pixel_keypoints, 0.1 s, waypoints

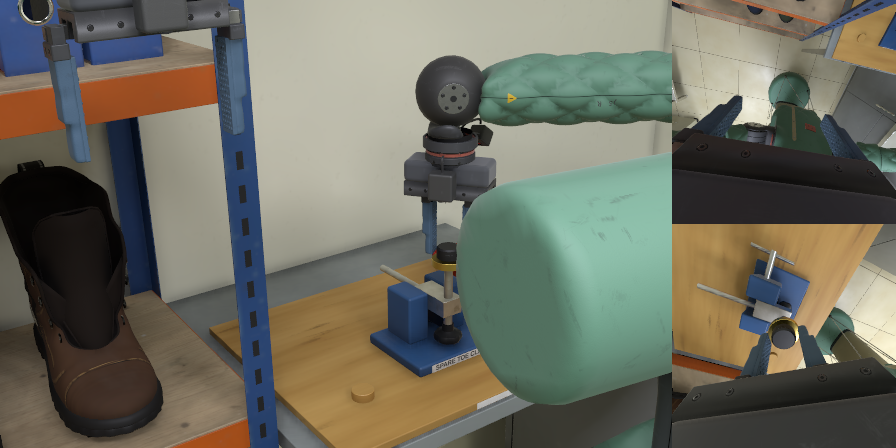R 151 29 1096, 4 93 36, 92 11 -39, 39. L -133 -71 617, 4 93 36, 86 -22 47, 110. Base. Camera 1515, -4 -93 -36

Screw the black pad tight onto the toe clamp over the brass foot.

R612402500589532489633529511 L302125499401338499236381499 B500500500
